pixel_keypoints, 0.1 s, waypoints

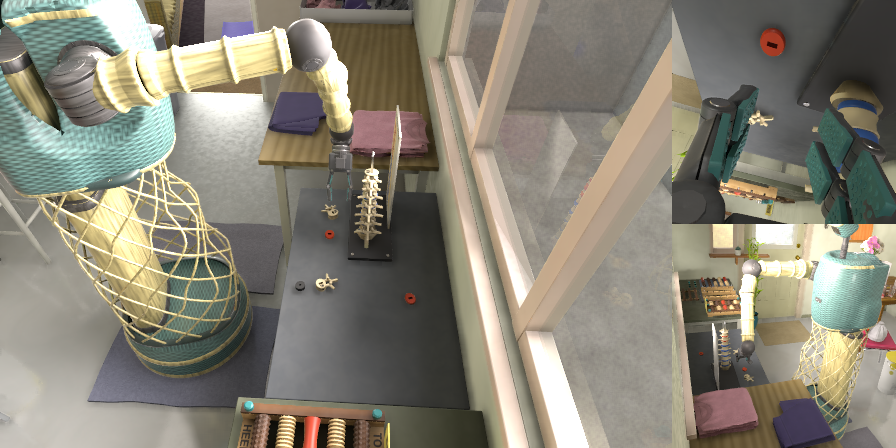R 12 -97 1508, -3 99 10, 100 3 -2, 52. Base. Camera 1171, 0 -69 -72

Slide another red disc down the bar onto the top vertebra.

R495434525482484525505485525 B500500500
